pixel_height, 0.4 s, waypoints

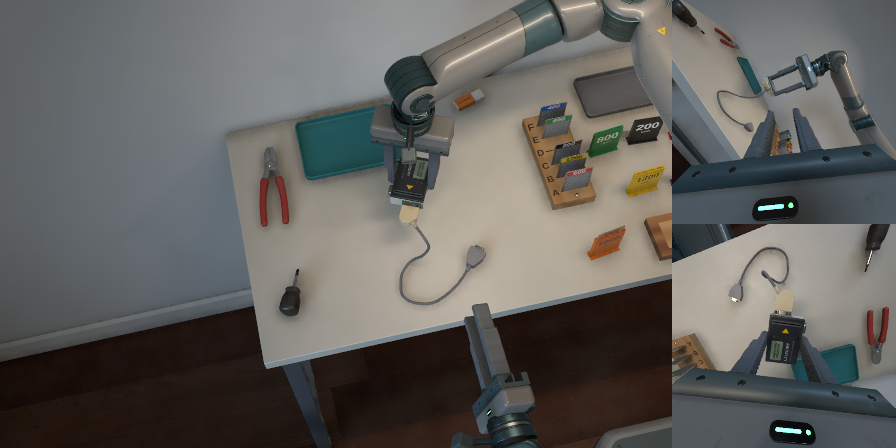R 22 1340 791, -1 100 -3, -97 -1 26, 59. L 113 1305 509, -19 2 98, 24 -97 7, 34. Camera 1473, -7 88 46, 100 8 0

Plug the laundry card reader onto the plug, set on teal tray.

R382146113502564500490 L480327177499500507500
